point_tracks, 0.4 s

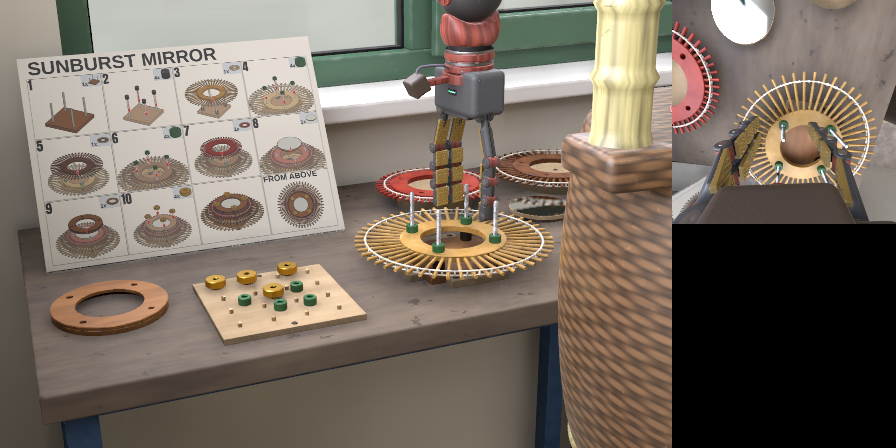R 178 -34 1287, 3 94 34, 48 28 -83, 74. Camera 474, -3 -94 -33
0: (467.4, 111.0, 1.246)
1: (445.8, 189.0, 1.326)
2: (487.1, 207.0, 1.248)

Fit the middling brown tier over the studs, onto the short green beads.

0: (475.7, 65.5, 1.246)
1: (448.8, 146.2, 1.327)
2: (501.9, 161.4, 1.247)
